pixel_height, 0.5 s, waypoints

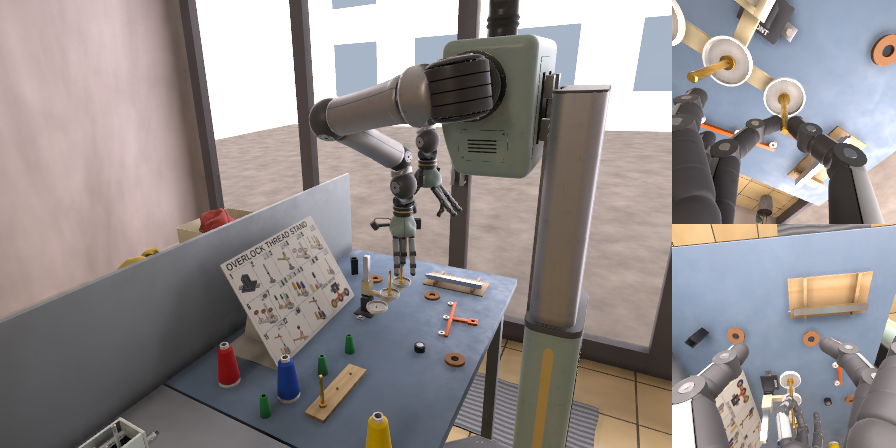R 283 454 1401, 0 100 0, 85 0 -52, 69, tips 0 -44 145, 23 103 129, 0 43 147, -23 100 132. L 174 548 1217, -2 100 1, 3 -1 100, 3, tips 0 12 145, 23 -78 145, 0 -9 146, -23 -78 145. Base. Camera 701, -2 33 94, 100 5 0

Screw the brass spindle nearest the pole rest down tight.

R426210247500500500499t500500500i500499500r500503497 L401259154501444500505t500503500i500500500m500497500r500499500 B500500500
